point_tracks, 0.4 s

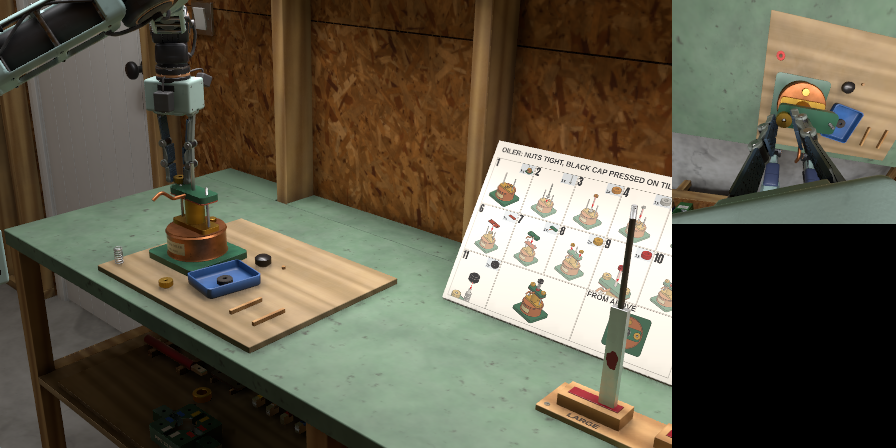R -304 -103 1575, 0 93 36, 95 12 -30, 25. Base. Camera 650, 0 -93 -36
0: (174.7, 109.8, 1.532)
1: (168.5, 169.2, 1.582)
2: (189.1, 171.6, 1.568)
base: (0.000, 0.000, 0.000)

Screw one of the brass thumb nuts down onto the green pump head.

0: (175.1, 111.0, 1.532)
1: (178.1, 170.0, 1.584)
2: (180.3, 172.9, 1.567)
